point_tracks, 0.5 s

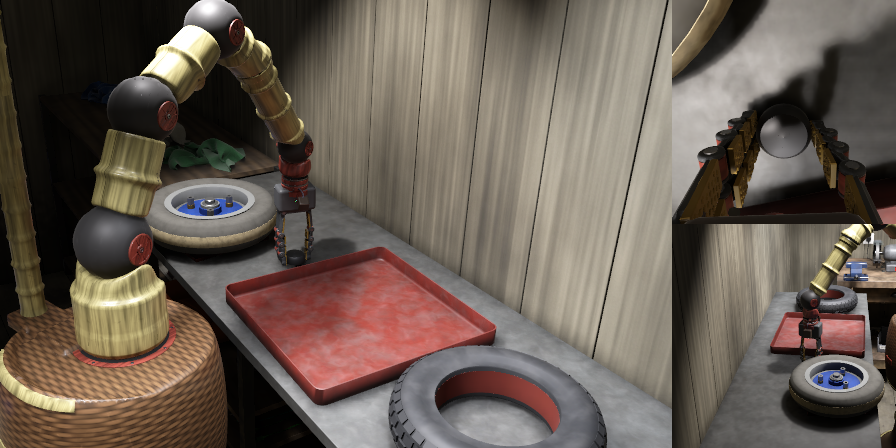R -102 71 1800, -2 91 41, 94 -12 31, 52. Base. Camera 849, 3 -91 -42
0: (293.9, 207.1, 1.750)
1: (279.8, 253.6, 1.788)
2: (307.7, 249.8, 1.811)
base: (0.000, 0.000, 0.000)

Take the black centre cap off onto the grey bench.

0: (293.7, 210.9, 1.753)
1: (281.4, 256.9, 1.793)
2: (305.8, 253.5, 1.813)
